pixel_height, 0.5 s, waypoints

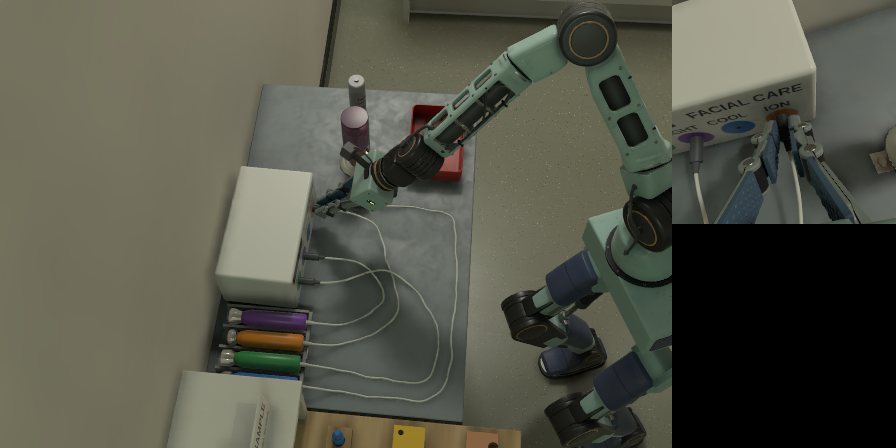R -118 1552 937, -66 75 11, 15 -1 99, 13. Camera 1612, -5 87 50, 100 6 0

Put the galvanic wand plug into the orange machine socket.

R326205059500500500529
